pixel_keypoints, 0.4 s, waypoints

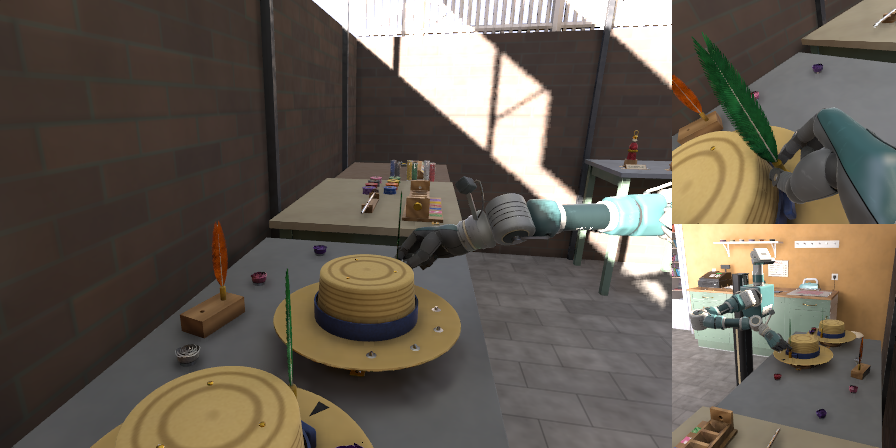R 121 84 818, -75 66 -7, -31 -25 92, 0, tips 16 37 124, 16 55 125, 6 45 63, -10 43 56, -22 42 51. Base. Camera 433, 0 -96 -28

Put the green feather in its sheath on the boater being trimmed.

R605510503564574500557567507t502515495i503485494m500500500r500500500l500500500 B500500500
